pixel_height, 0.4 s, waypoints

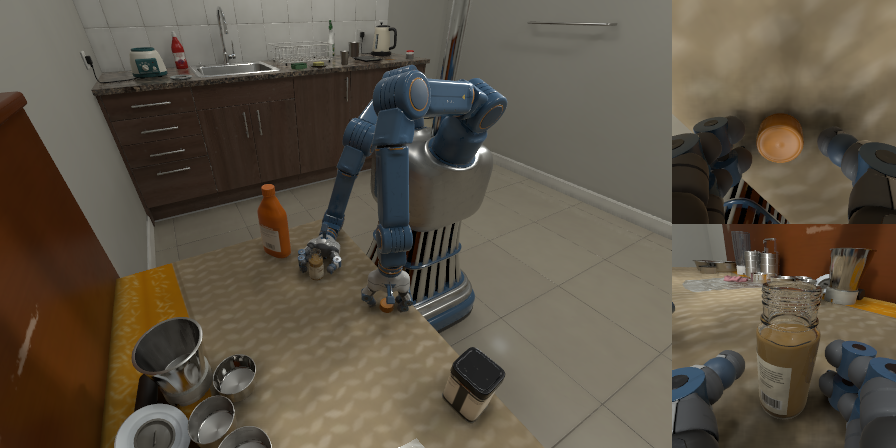R -63 643 703, -22 10 -97, -98 0 22, 61, tips 0 -43 116, 15 41 117, -15 41 117. L 131 656 571, 0 100 0, -100 0 4, 55, tips 0 38 116, 15 -39 117, -15 -38 117. Camera 681, -1 57 82, 100 1 0

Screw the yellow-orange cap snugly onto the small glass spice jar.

R316265038500500500499t500501500i500499500m500499500 L385301023500500500496t500499500i500504500m500504500
